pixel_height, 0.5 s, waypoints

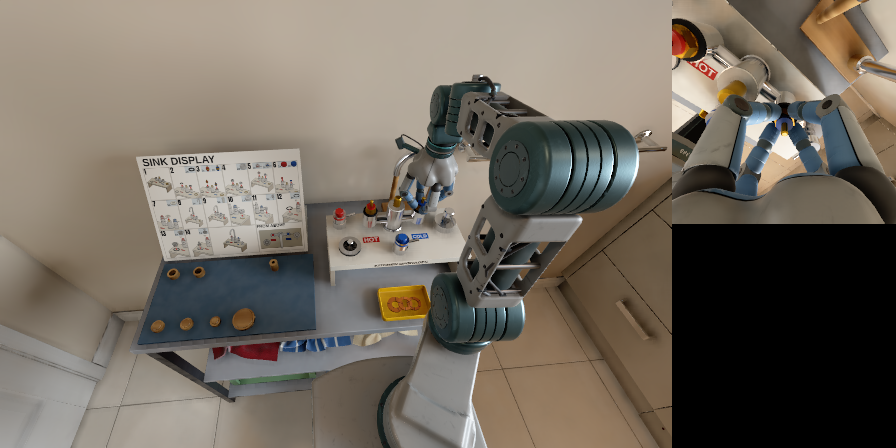R 220 531 516, 0 100 0, 100 0 2, 18, tips 0 -18 156, 20 0 157, 0 20 157, -20 0 157. Base. Head -5 50. Camera 722, 0 77 64, 100 0 0

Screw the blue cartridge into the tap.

R421201192500502500520t500489500i510500500m500509500r490500499 B500500500
